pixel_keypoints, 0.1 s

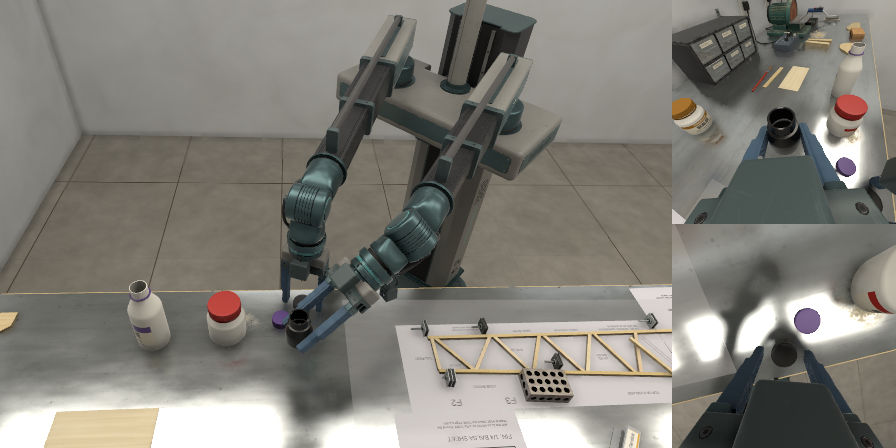R -66 151 951, -9 77 63, -96 -24 16, 58. L -61 173 767, -76 65 2, -50 -60 62, 43. Camera 772, 6 -74 -67

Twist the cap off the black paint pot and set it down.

R474531520486614501449598501 L517587500453642496469678504
